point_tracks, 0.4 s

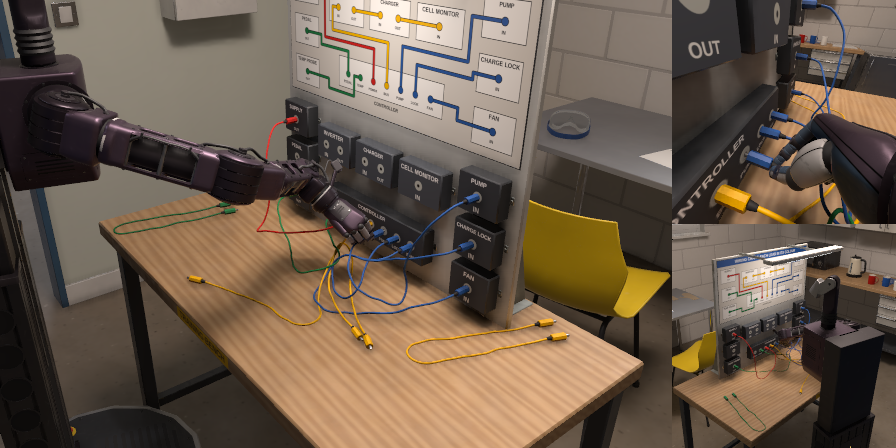R 72 26 1437, 48 58 66, 57 36 -73, 0, tips 13 31 104, 14 45 106, 5 37 60, -9 34 53, -18 33 48. Base. Camera 1568, 0 -89 -45
0: (342.1, 202.4, 1.358)
1: (364.6, 233.2, 1.444)
2: (370.1, 236.6, 1.429)
3: (0.013, 0.031, 0.104)
4: (0.014, 0.045, 0.106)
5: (0.005, 0.037, 0.060)
6: (-0.009, 0.034, 0.053)
7: (-0.018, 0.033, 0.048)
base: (0.000, 0.000, 0.000)

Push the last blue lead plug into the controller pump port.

0: (343.3, 201.2, 1.360)
1: (365.6, 232.0, 1.447)
2: (371.1, 235.4, 1.432)
3: (0.014, 0.050, 0.097)
4: (0.017, 0.026, 0.097)
5: (0.005, 0.037, 0.055)
6: (-0.009, 0.034, 0.050)
7: (-0.017, 0.033, 0.045)
